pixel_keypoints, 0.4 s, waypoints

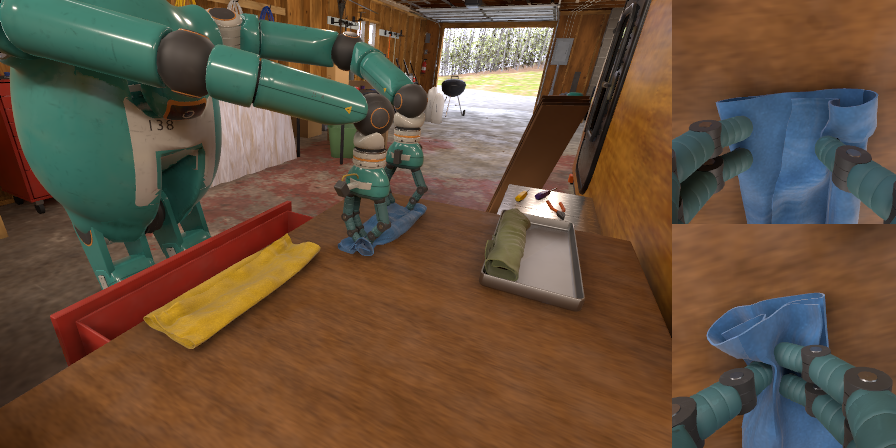R 54 25 720, -4 91 42, -76 -30 58, 0, tips 0 -15 145, 12 1 146, -12 3 146. L 157 -56 886, -3 91 40, 79 27 -55, 40, tips 0 29 145, 12 -28 147, -12 -28 147. Base. Camera 1138, 3 -91 -41

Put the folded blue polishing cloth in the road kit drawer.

R529431502530519501522516501t500528485i500478487m500479487 L567399505574475503550466507t500500500i500500500m500500500 B500500500
